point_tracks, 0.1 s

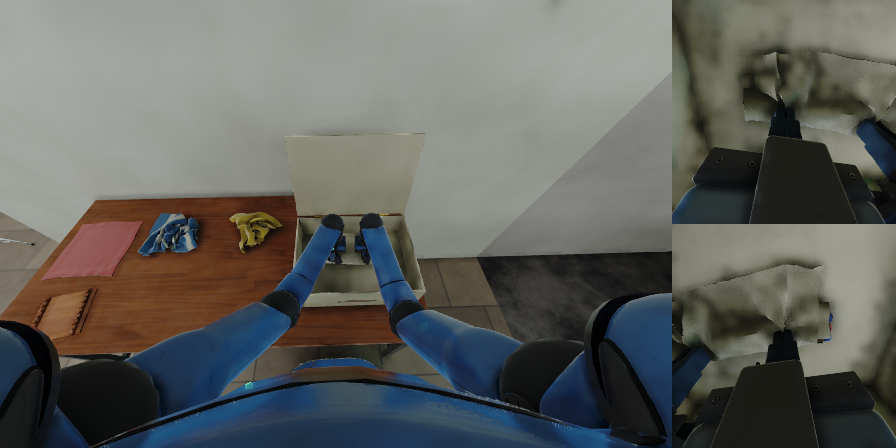R 119 132 931, 0 59 80, 100 -3 2, 2. L -11 135 926, 0 59 80, 100 -3 2, 2. Base. Camera 874, 0 -60 -80
0: (366.8, 239.4, 0.835)
1: (360.9, 254.9, 0.931)
2: (366.2, 254.8, 0.931)
10: (332.0, 240.2, 0.829)
11: (335.1, 255.6, 0.926)
12: (329.8, 255.8, 0.926)
base: (0.000, 0.000, 0.000)

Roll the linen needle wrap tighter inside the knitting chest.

0: (367.0, 238.4, 0.830)
1: (361.0, 254.2, 0.927)
2: (366.4, 254.1, 0.927)
10: (332.0, 239.6, 0.825)
11: (334.9, 255.1, 0.922)
12: (330.0, 255.3, 0.922)
